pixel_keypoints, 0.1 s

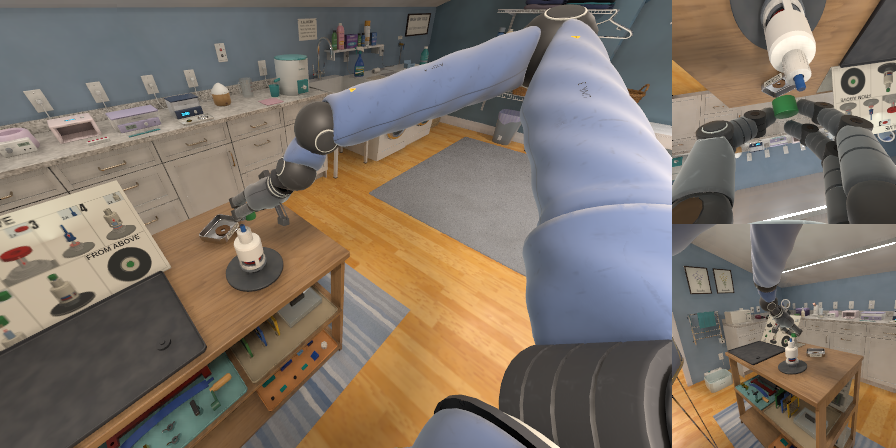R -236 -41 704, -61 24 76, -71 26 -65, 16, tips 0 -21 176, 15 25 178, -15 11 175. Camera 1430, 0 -76 -65

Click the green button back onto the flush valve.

R423459485408478478401481491t500511497i500483494m500499500
